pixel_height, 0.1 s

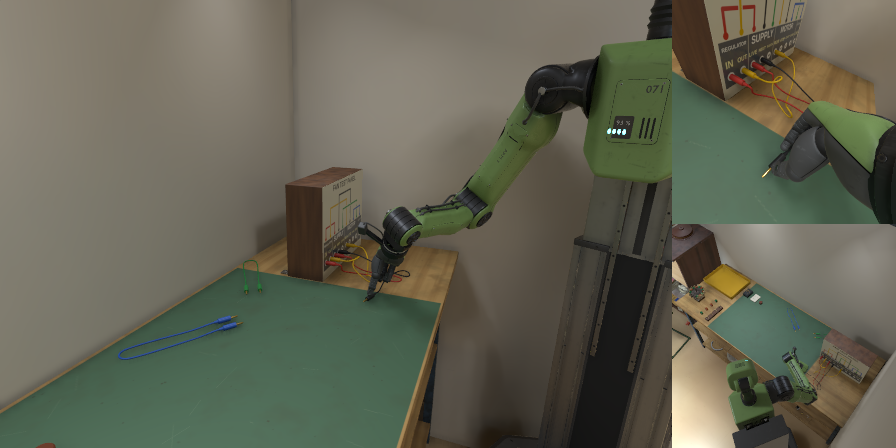R 94 449 945, -31 95 -6, 21 13 97, 10, tips 15 30 125, 15 67 126, 7 44 73, -10 41 66. Base. Camera 478, 0 28 96, 100 -1 0

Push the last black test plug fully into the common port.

R372282044500496503499t500500500i501497500m499500501r500500500 B500500500
